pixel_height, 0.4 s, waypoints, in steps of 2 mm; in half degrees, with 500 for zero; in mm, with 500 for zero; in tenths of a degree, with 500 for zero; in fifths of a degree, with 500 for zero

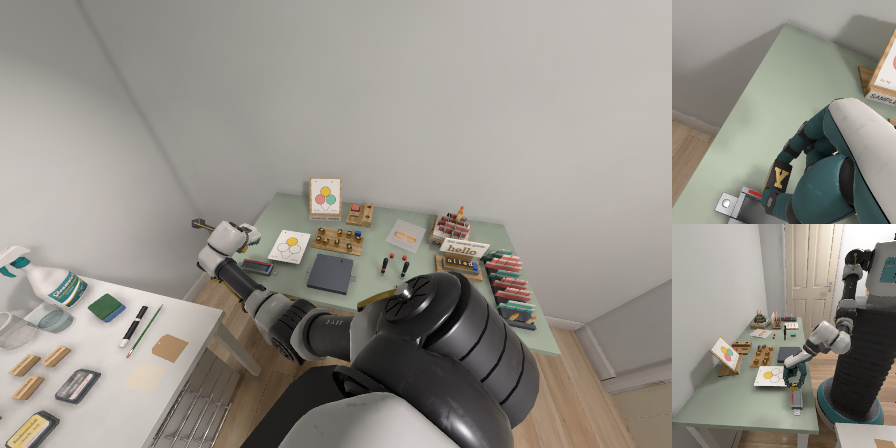R -332 617 522, -32 95 8, 25 0 97, 12, tips 15 28 124, 15 65 126, 6 45 63, -10 42 56, -22 42 51. Base. Head -51 44. Camera 1531, 0 70 72, 100 0 0

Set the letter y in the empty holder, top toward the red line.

R242245457500500500488t501515496i502485496m500500500r500500500l501499500 B496501512 E500500
